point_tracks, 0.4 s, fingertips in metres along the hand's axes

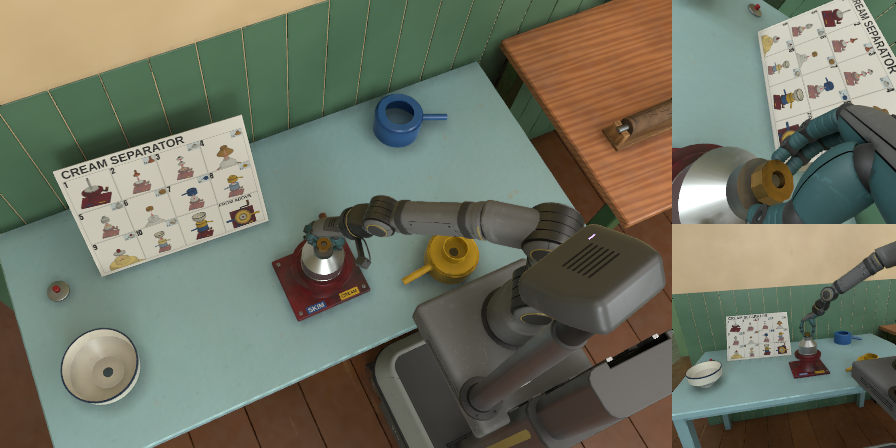R -23 43 1454, -3 42 91, -95 -31 11, 35, tips 12 15 104, 18 63 105, 4 63 105. Base. Camera 2266, 5 -42 -91
0: (325.2, 219.2, 1.345)
1: (336.2, 247.3, 1.451)
2: (311.8, 239.4, 1.457)
3 thumb: (0.012, 0.015, 0.104)
4 index: (0.018, 0.063, 0.105)
5 middle: (0.004, 0.063, 0.105)
base: (0.000, 0.000, 0.000)

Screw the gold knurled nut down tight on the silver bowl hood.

0: (324.9, 218.8, 1.344)
1: (334.8, 237.5, 1.459)
2: (311.6, 247.6, 1.447)
3 thumb: (0.012, 0.016, 0.104)
5 middle: (0.004, 0.062, 0.105)
